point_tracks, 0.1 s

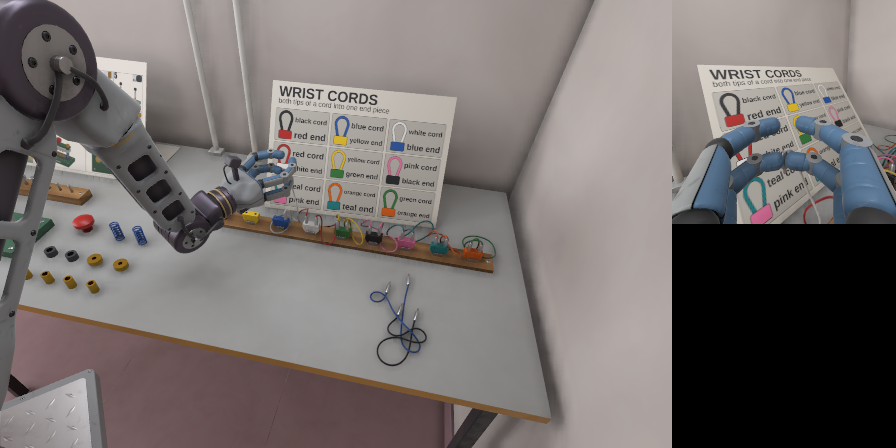R -110 -129 830, 68 -53 50, 73 52 -45, 15, tips 19 -11 141, 18 20 144, -18 9 130, -18 -8 130. Camera 622, 3 -74 -67
0: (239.1, 190.5, 0.769)
1: (278.5, 159.8, 0.838)
2: (289.5, 167.1, 0.822)
3: (0.019, -0.011, 0.141)
4: (0.018, 0.020, 0.144)
5: (-0.018, 0.009, 0.130)
6: (-0.018, -0.008, 0.130)

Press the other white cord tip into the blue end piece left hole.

0: (233.9, 209.5, 0.776)
1: (273.8, 180.2, 0.849)
2: (284.4, 187.2, 0.832)
4: (0.018, 0.021, 0.144)
5: (-0.018, -0.021, 0.105)
6: (-0.018, 0.021, 0.105)
